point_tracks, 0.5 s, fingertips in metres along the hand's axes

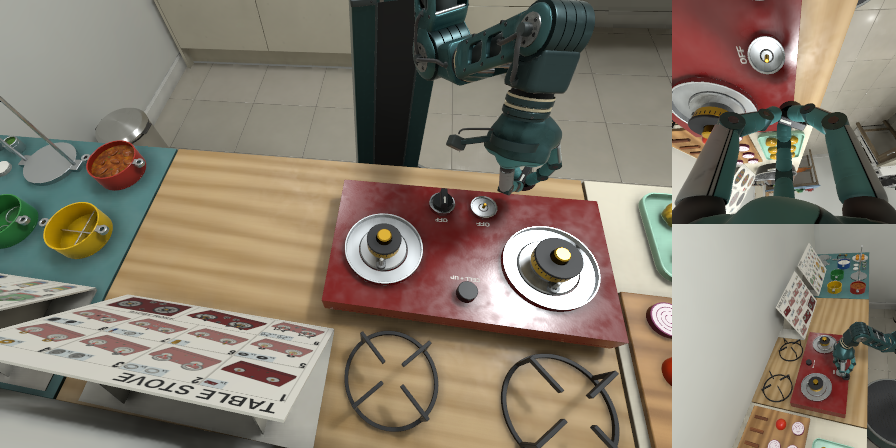R 317 -77 606, 41 43 80, 59 -80 12, 10, tips 0 -12 152, 12 7 152, -11 7 152. Base. Camera 654, -8 -49 -87
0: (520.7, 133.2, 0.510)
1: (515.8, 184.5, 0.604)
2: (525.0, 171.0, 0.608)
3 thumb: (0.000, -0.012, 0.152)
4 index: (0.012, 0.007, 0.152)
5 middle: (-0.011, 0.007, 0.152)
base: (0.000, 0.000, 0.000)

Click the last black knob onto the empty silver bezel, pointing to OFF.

0: (514.9, 152.5, 0.521)
1: (489.6, 202.4, 0.620)
2: (491.0, 193.3, 0.629)
3 thumb: (0.000, -0.003, 0.147)
4 index: (-0.004, -0.001, 0.143)
5 middle: (0.006, -0.001, 0.142)
